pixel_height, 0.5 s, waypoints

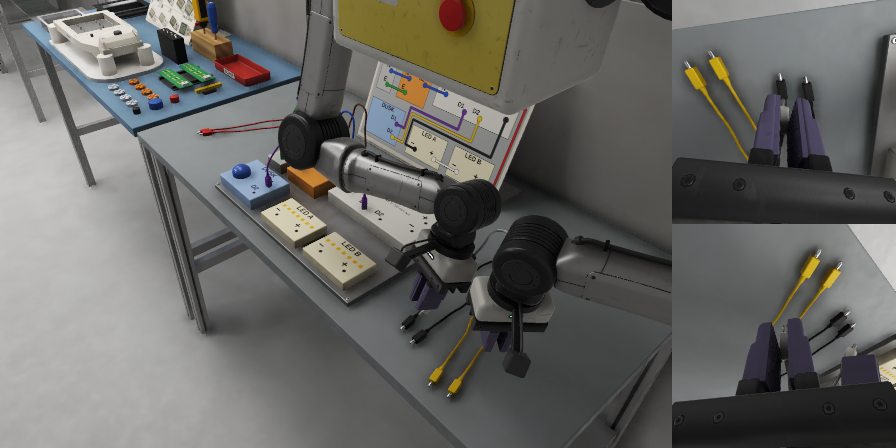R 216 588 486, -5 99 12, -100 -5 0, 11. L 133 611 584, -28 96 -11, -36 0 93, 11. Base. Camera 714, -1 62 79, 100 1 0

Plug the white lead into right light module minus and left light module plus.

R425317130540522491489 L376271123514530442489 B500501500
